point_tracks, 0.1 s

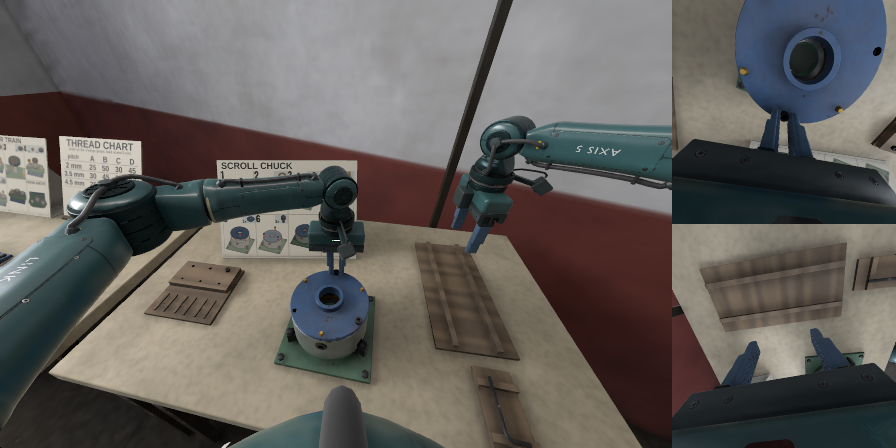R 283 24 500, 0 80 60, -6 60 -80, 71. L 1 102 524, 0 80 60, -100 -2 2, 12. Base. Camera 521, 0 -80 -60
0: (485.0, 185.0, 0.428)
1: (455.9, 221.5, 0.537)
2: (472.1, 248.2, 0.464)
10: (335.6, 226.1, 0.452)
11: (328.4, 267.2, 0.525)
12: (342.3, 267.6, 0.524)
base: (0.000, 0.000, 0.000)

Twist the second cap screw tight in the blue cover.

0: (485.0, 185.2, 0.428)
1: (455.9, 221.6, 0.537)
2: (472.0, 248.4, 0.464)
10: (335.6, 226.5, 0.452)
11: (325.4, 266.2, 0.527)
12: (345.5, 269.2, 0.520)
